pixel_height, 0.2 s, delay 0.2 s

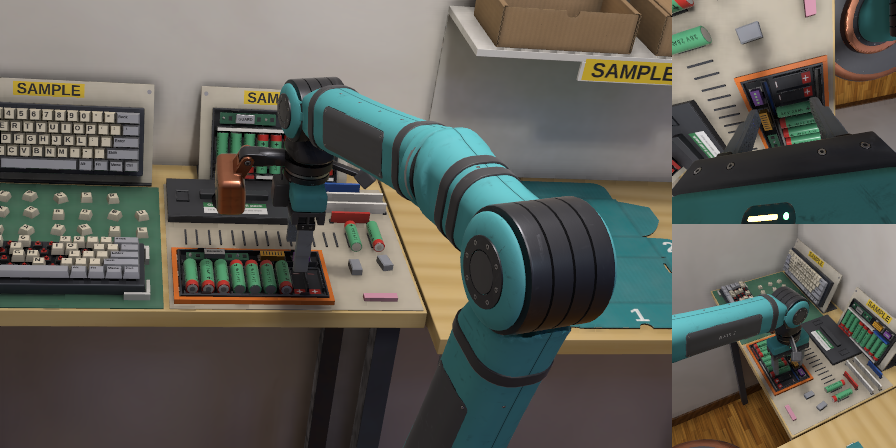R 49 866 1375, 0 100 0, 15 0 -99, 70. Camera 917, 6 51 86, 99 -12 0

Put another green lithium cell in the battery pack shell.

R339221053500500500500
